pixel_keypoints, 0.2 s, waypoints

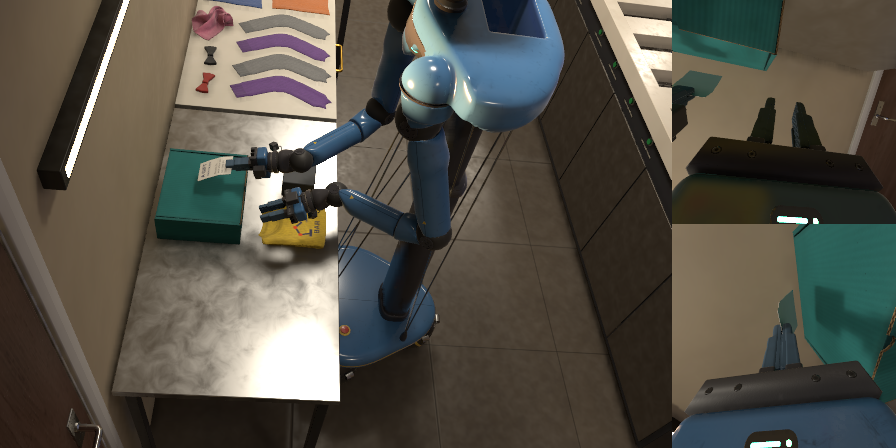R -331 -184 1934, -100 5 7, 9 61 79, 0. L -214 -32 1851, -97 25 8, 16 80 -58, 26. Base. Camera 1653, 13 -60 -79

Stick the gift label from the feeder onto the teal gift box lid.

R428408499389411502391415499 L466468500 B500500500
